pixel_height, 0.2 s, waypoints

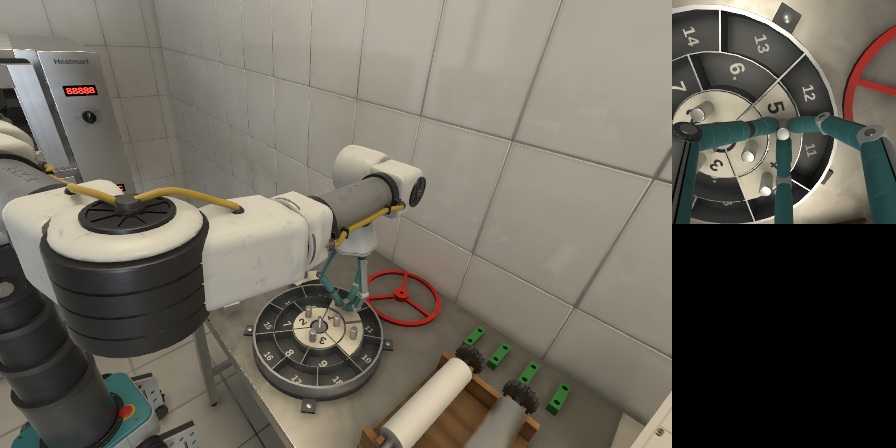R 56 484 494, 0 100 1, 100 0 -6, 9, tips 0 -12 199, 9 5 199, -9 5 199. Base. Camera 543, 4 51 86, 100 -7 0

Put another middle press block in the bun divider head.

R346303054499499499491t500511496i487490494m513491494 B500500500
